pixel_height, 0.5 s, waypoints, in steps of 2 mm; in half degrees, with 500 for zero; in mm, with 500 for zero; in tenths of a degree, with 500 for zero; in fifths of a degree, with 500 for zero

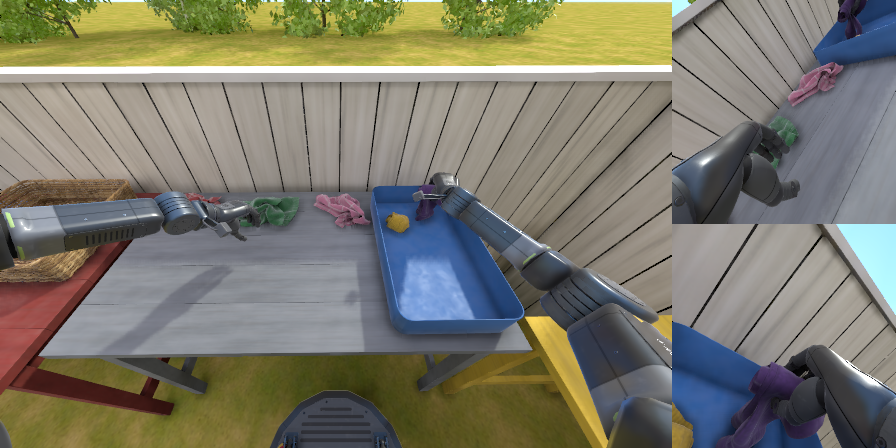R 341 487 639, 9 85 52, 15 -53 84, 20, tips 15 28 125, 21 63 125, 4 63 125, -12 58 122, -28 59 109. L -261 495 463, 8 99 15, -46 17 -87, 40, tips 15 -19 125, 21 -74 126, 4 -75 126, -12 -75 122, -28 -77 109. Base. Head 0 43. Camera 1386, 0 71 70, 100 0 0

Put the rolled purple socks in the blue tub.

R430201437498500500498t500501500i500500500m500500499r500500499l500500500 L249229446500500500501t500500500i500500500m500500500r500500500l500500500 B500500500
